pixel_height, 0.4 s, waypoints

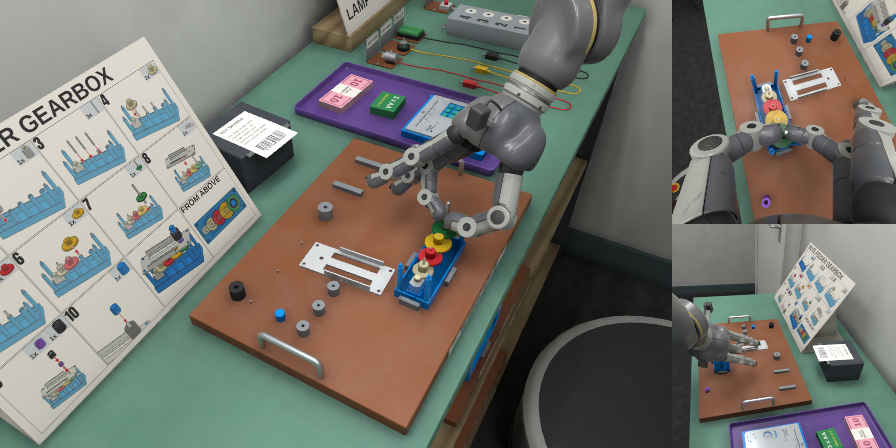R 114 540 551, -53 76 -36, -64 -8 76, 1, tips 0 -14 157, 30 102 174, 0 10 160, -30 98 175. Camera 624, -3 70 71, 100 5 0

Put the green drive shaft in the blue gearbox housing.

R441221083500501501511t500493500i500506496m500506500r500507496
